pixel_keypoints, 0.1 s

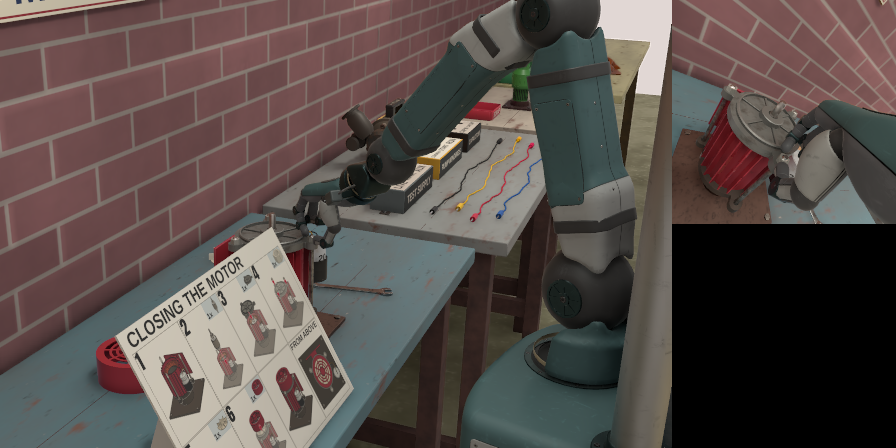R -44 28 1483, -25 86 44, -56 -50 66, 7, tips 14 31 107, 18 60 109, 6 45 62. Base. Camera 720, 2 -94 -34

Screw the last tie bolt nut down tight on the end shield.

R491429501479531499468516502t502497500i499505499m500499506 B500500500
